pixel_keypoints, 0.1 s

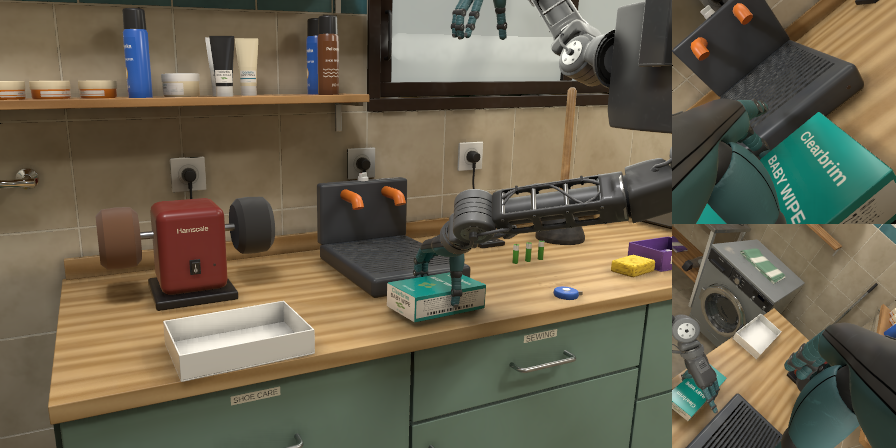R 319 -409 1261, 1 97 24, -82 14 -55, 96, tips 15 -12 123, 21 106 124, 4 106 125, -13 107 122. L 210 127 1185, -6 92 38, 30 38 -88, 96, tips 14 15 121, 26 -141 100, 4 -93 128, -13 -91 125. Base. Camera 450, -1 -97 -23

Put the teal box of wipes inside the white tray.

R649134500 L611495489617597490590559490t497491502i500500501m500510499r501513500 B500500500
